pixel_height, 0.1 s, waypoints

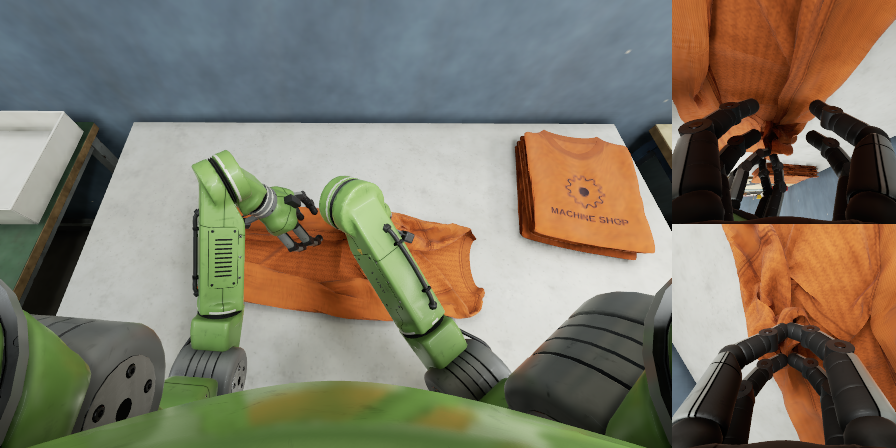R 90 624 301, 27 92 29, -38 37 -84, 0, tips 18 -1 147, 18 8 148, -18 11 149, -18 -3 148. L -61 620 307, 46 88 12, -18 -5 98, 50, tips 19 33 147, 18 -33 146, -18 -33 147, -18 33 147. Base. Head 0 63. Camera 721, 0 89 45, 100 0 0

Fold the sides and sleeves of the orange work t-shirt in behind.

R373233089504503501501t500532476i500454462m500452462r500546461 L308226100500500500501t500500500i500500500m500500500r500500500 B500500500
